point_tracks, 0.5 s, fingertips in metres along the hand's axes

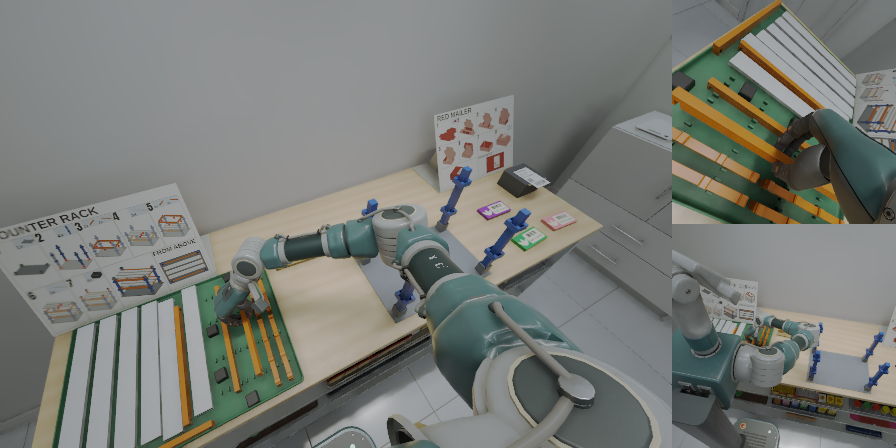R -243 246 697, 13 61 78, -89 41 -18, 7, tips 15 37 124, 24 58 126, 6 58 125, -10 42 56, -22 42 51. Base. Head -26 48. Camera 1603, 0 -67 -75
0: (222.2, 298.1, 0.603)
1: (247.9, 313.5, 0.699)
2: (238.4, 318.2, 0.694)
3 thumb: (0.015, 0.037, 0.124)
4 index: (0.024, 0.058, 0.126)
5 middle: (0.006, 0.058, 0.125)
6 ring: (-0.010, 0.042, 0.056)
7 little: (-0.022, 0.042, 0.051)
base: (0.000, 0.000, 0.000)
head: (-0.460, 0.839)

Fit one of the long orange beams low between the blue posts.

0: (236.5, 279.8, 0.583)
1: (259.8, 300.0, 0.677)
2: (252.2, 302.8, 0.674)
3 thumb: (0.017, 0.058, 0.116)
4 index: (0.022, 0.048, 0.122)
5 middle: (0.006, 0.048, 0.120)
6 ring: (-0.011, 0.042, 0.056)
7 little: (-0.021, 0.042, 0.051)
